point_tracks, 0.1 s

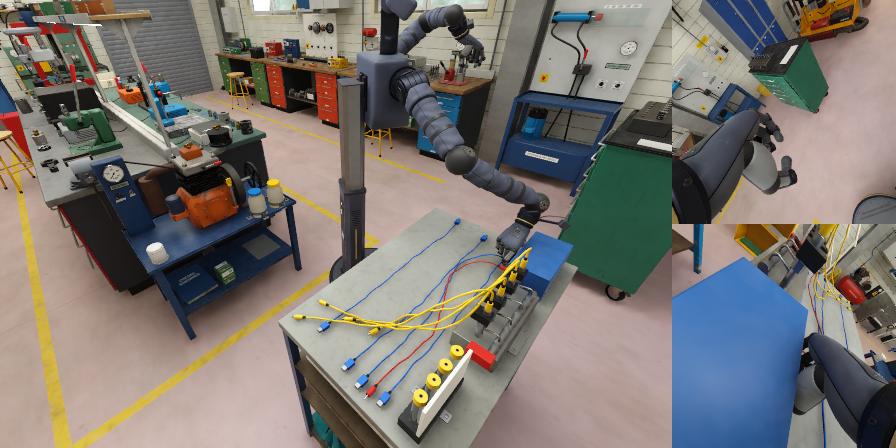R 615 134 1095, 4 80 59, -78 39 -49, 0, tips 16 40 105, 17 67 109, 5 28 85, -10 43 56, -22 41 51. L 573 -662 1312, 5 81 58, -98 15 -13, 13, tips 17 -27 106, 17 -67 107, 6 -43 74, -10 -40 66, -21 -39 60. Base. Camera 807, -4 -81 -59
0: (518.1, 234.1, 1.024)
1: (508.8, 259.2, 1.100)
2: (505.9, 261.7, 1.090)
3: (0.016, 0.040, 0.105)
4: (0.017, 0.067, 0.109)
5: (0.005, 0.028, 0.085)
6: (-0.010, 0.043, 0.056)
7: (-0.022, 0.041, 0.051)
10: (475.2, 35.3, 1.242)
11: (465.5, 68.4, 1.310)
12: (472.7, 67.7, 1.314)
13: (0.017, -0.027, 0.106)
14: (0.017, -0.067, 0.107)
15: (0.006, -0.043, 0.074)
16: (-0.010, -0.040, 0.066)
17: (-0.021, -0.039, 0.060)
base: (0.000, 0.000, 0.000)

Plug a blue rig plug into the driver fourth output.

0: (524.0, 236.8, 1.011)
1: (513.7, 261.7, 1.089)
2: (510.8, 264.3, 1.079)
3: (0.022, 0.063, 0.086)
4: (0.026, 0.030, 0.080)
5: (0.006, 0.040, 0.093)
6: (-0.011, 0.042, 0.056)
7: (-0.021, 0.041, 0.051)
10: (475.4, 35.3, 1.242)
11: (465.6, 68.5, 1.309)
12: (472.8, 67.8, 1.314)
15: (0.006, -0.043, 0.075)
